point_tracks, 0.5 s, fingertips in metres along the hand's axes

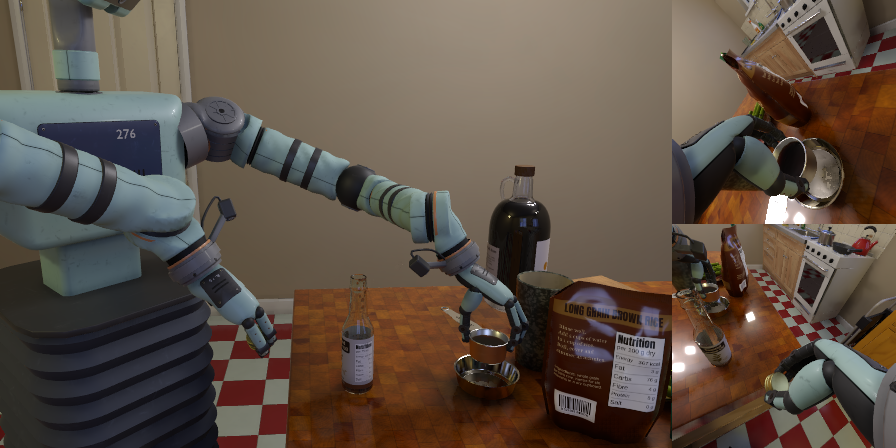R -102 145 650, 19 70 68, 65 43 -63, 21, tips 13 22 104, 19 56 105, 3 55 105. L 228 172 744, 0 97 25, -93 -9 36, 49, tips 12 -8 104, 18 -70 105, 3 -70 105. Camera 429, 0 -97 -25
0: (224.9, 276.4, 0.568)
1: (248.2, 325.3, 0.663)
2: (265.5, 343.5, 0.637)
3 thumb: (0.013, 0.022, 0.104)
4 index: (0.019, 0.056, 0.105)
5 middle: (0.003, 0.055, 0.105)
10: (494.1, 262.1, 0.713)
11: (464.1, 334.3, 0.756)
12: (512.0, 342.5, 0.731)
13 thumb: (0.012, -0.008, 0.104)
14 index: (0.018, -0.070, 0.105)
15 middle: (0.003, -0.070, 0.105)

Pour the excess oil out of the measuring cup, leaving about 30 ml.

0: (224.9, 276.4, 0.568)
1: (251.3, 328.6, 0.658)
2: (262.3, 340.2, 0.642)
3 thumb: (0.015, 0.042, 0.097)
4 index: (0.017, 0.043, 0.101)
5 middle: (0.004, 0.048, 0.103)
10: (494.1, 262.0, 0.713)
11: (469.1, 335.1, 0.753)
12: (506.7, 341.5, 0.734)
13 thumb: (0.013, -0.025, 0.103)
14 index: (0.018, -0.058, 0.104)
15 middle: (0.003, -0.063, 0.104)
